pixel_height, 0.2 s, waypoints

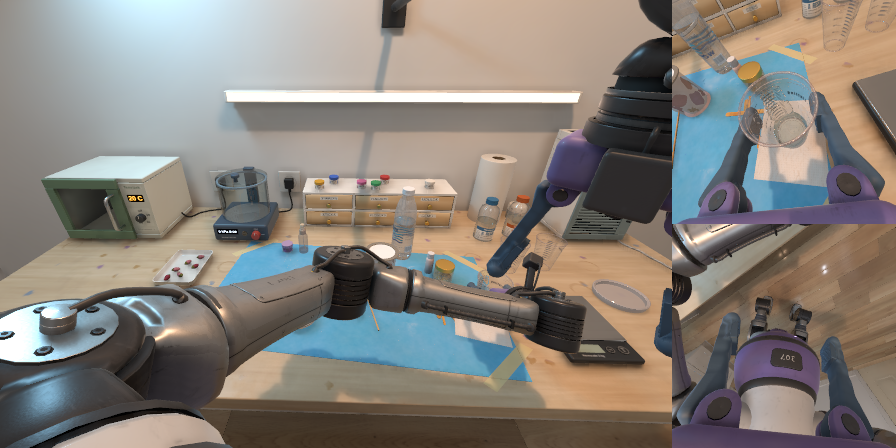R 195 165 185, 0 100 0, 69 0 -73, 100. L 337 440 494, 8 49 87, 100 1 -9, 61. Camera 519, 0 48 88, 100 0 0

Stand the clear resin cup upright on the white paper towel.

R574291353 L490296062500501499498
